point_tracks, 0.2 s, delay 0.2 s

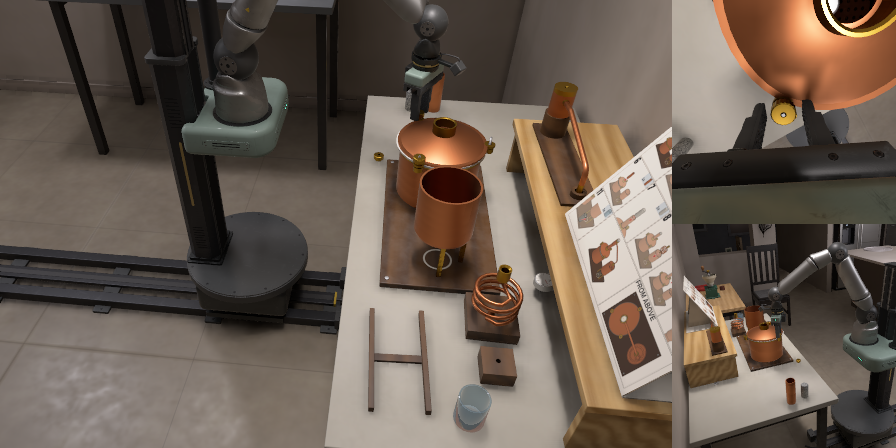R 209 -281 1386, -1 75 66, -59 53 -61, 39. Base. Camera 1596, 1 -75 -67
0: (424.4, 65.4, 1.306)
1: (424.4, 105.7, 1.404)
2: (412.8, 115.3, 1.368)
base: (0.000, 0.000, 0.000)

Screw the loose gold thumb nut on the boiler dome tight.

0: (424.6, 65.3, 1.306)
1: (414.3, 104.5, 1.407)
2: (423.0, 116.3, 1.365)
